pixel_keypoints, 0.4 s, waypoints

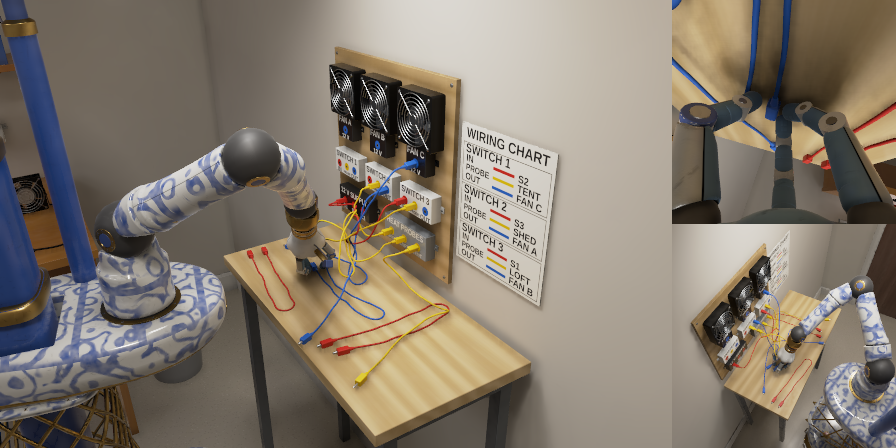R -67 105 1511, 3 61 79, -99 11 -4, 17, tips 0 -34 147, 6 4 146, -8 4 147. Base. Camera 771, -4 -90 -44

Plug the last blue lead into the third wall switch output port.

R469520502478561502467562502t500505500i498499500m505498499 B500500500
